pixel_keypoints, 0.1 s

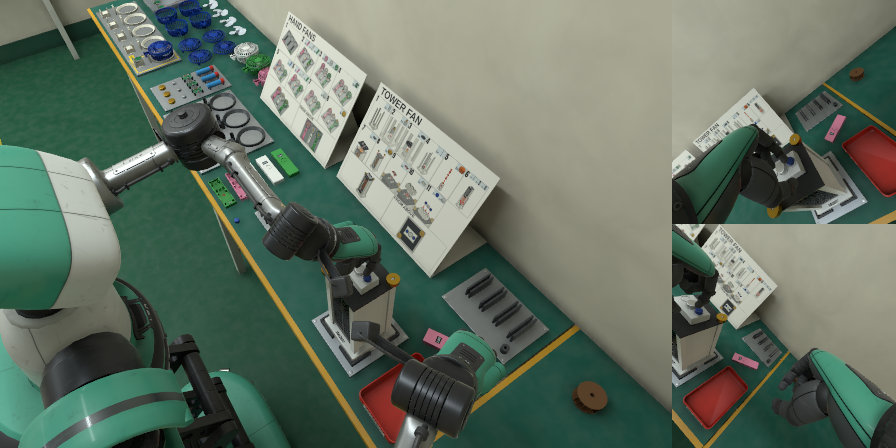R 159 216 652, 4 61 79, 67 -60 44, 5, tips 15 33 125, 15 61 126, 7 43 74, -10 40 66, -21 39 60. L 39 92 812, 3 61 79, -84 45 -31, 13, tips 15 -27 124, 15 -67 126, 6 -44 74, -10 -41 66, -21 -39 60. Base. Camera 985, -4 -61 -79

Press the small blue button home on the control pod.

R626674500t500500500i500500500m500500500l499500499 L521517504515583505527571503t500500500i500501500m500500500l500500500
